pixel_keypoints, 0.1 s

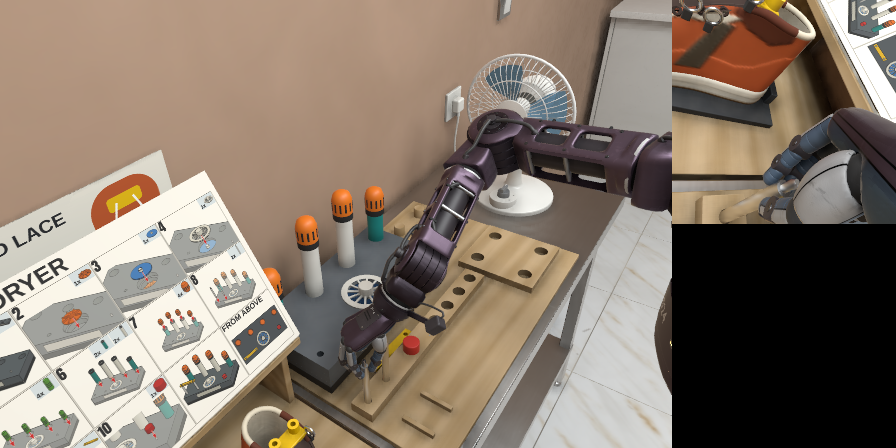R 47 234 847, 7 82 57, -97 20 -17, 8, tips 13 29 105, 20 49 106, 5 50 106, -8 34 55, -17 33 50. Base. Camera 794, -8 -82 -57

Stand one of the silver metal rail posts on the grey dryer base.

R525633500534711499522715501t500502500i500493499m500494500l500500500 B500500500
